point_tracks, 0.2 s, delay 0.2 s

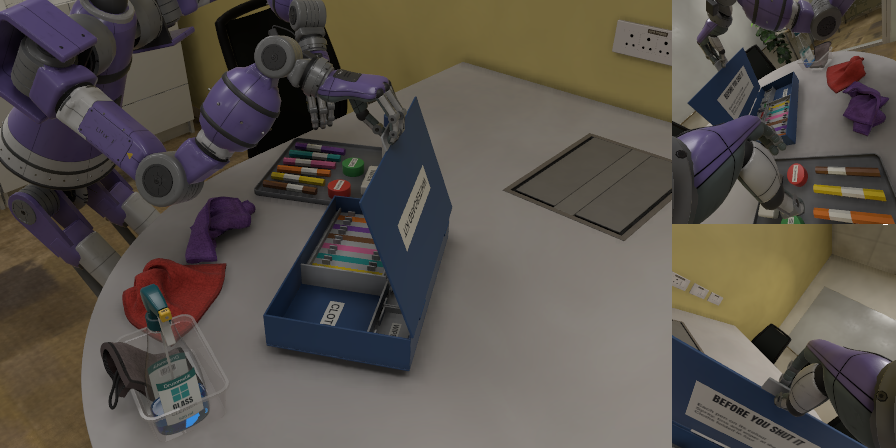R 91 -152 1146, 48 80 36, 82 -26 -51, 0, tips 15 39 124, 21 53 125, 4 54 125, -13 55 122. L -49 -247 1556, 4 83 56, -20 -54 82, 73, tips 15 -3 125, 21 -91 125, 4 -91 125, -12 -92 122. Base. Camera 847, -4 -83 -56
0: (355.8, 68.6, 1.103)
1: (384.5, 133.8, 1.151)
2: (394.7, 129.8, 1.141)
3: (0.015, 0.039, 0.124)
4: (0.021, 0.053, 0.125)
5: (0.004, 0.054, 0.125)
6: (-0.013, 0.055, 0.122)
10: (310.1, 63.5, 1.489)
11: (309.9, 105.9, 1.594)
12: (317.1, 122.8, 1.519)
13: (0.015, -0.003, 0.125)
14: (0.021, -0.091, 0.125)
15: (0.004, -0.091, 0.125)
16: (-0.012, -0.092, 0.122)
base: (0.000, 0.000, 0.000)

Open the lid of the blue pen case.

0: (328.1, 85.0, 1.121)
1: (364.1, 145.9, 1.164)
2: (373.5, 141.0, 1.154)
3: (0.021, 0.064, 0.113)
4: (0.019, 0.041, 0.120)
5: (0.004, 0.047, 0.121)
6: (-0.012, 0.047, 0.118)
10: (310.1, 63.4, 1.489)
11: (309.9, 105.8, 1.595)
12: (317.1, 122.7, 1.519)
14: (0.021, -0.090, 0.125)
